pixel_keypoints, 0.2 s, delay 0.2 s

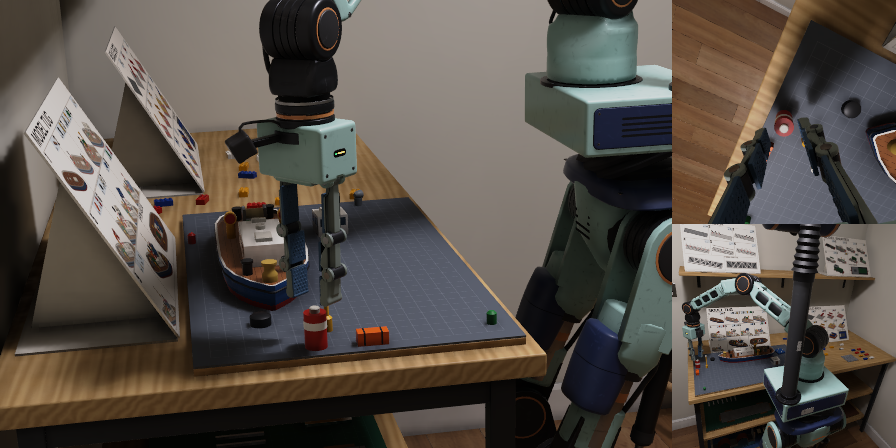R -25 63 1253, 4 96 28, -75 -16 65, 38. Base. Camera 1321, -4 -96 -28

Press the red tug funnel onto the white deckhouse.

R472451504497612504459597504 B500500500
